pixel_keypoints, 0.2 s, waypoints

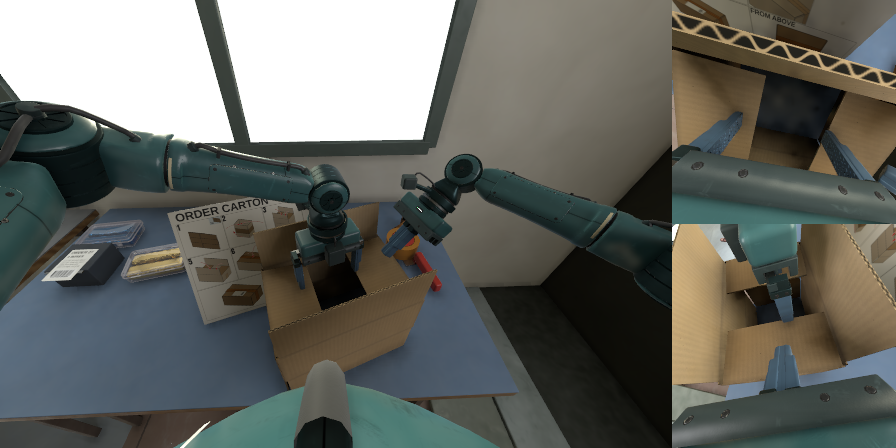R 114 57 520, -62 73 30, -37 -61 70, 0. L -15 104 511, 0 76 65, 92 -25 29, 110. Base. Head -2 41. Camera 619, 0 -75 -66

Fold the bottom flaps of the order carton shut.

R617460453576530455570521456 L491510504519559503462587503 B500500500 E499500
